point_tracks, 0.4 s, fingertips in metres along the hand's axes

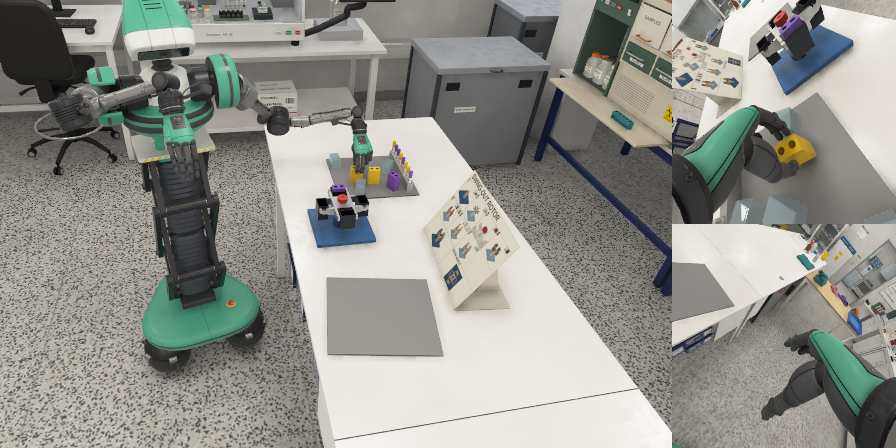R -406 -169 1475, -5 79 61, 43 57 -70, 96, tips 15 -12 123, 21 106 124, 4 106 125, -13 107 122, -28 104 102. L 88 -236 2214, -6 78 62, -22 -61 76, 41, tips 15 -18 124, 24 -74 126, 6 -74 126, -10 -41 66, -22 -39 59. Base. Camera 1245, 5 -79 -61
0: (183.2, 122.8, 1.402)
1: (183.8, 152.1, 1.516)
2: (193.6, 172.5, 1.435)
3 thumb: (0.015, -0.012, 0.123)
4 index: (0.021, 0.106, 0.124)
5 middle: (0.004, 0.106, 0.125)
6 ring: (-0.013, 0.107, 0.122)
7 little: (-0.028, 0.104, 0.102)
10: (358.5, 140.8, 2.140)
11: (354.3, 162.3, 2.237)
12: (358.0, 170.1, 2.191)
13 thumb: (0.015, -0.018, 0.124)
14 index: (0.024, -0.074, 0.126)
15 middle: (0.006, -0.074, 0.126)
16 ring: (-0.010, -0.041, 0.066)
17 little: (-0.022, -0.039, 0.059)
base: (0.000, 0.000, 0.000)

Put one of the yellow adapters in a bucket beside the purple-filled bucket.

10: (358.5, 141.3, 2.142)
11: (354.7, 163.8, 2.233)
12: (357.5, 169.7, 2.198)
13 thumb: (0.015, -0.025, 0.124)
14 index: (0.024, -0.064, 0.126)
15 middle: (0.006, -0.065, 0.126)
